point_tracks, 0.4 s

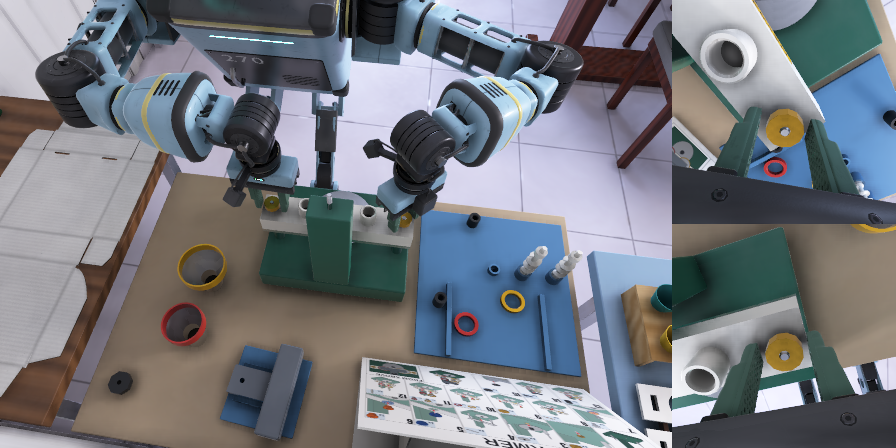R -121 -40 819, 1 51 86, -98 -16 11, 39. L 125 -10 799, 1 51 86, 81 -50 29, 39. Base. Camera 871, -1 -51 -86
0: (260.8, 161.9, 0.715)
1: (286.1, 204.1, 0.816)
2: (255.9, 199.3, 0.822)
10: (412.3, 178.4, 0.695)
11: (415.0, 209.4, 0.807)
12: (390.5, 225.5, 0.790)
base: (0.000, 0.000, 0.000)

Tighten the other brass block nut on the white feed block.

0: (260.8, 161.7, 0.716)
1: (283.8, 193.6, 0.828)
2: (257.8, 209.8, 0.810)
10: (412.1, 178.5, 0.695)
11: (402.9, 204.0, 0.814)
12: (402.8, 231.2, 0.784)
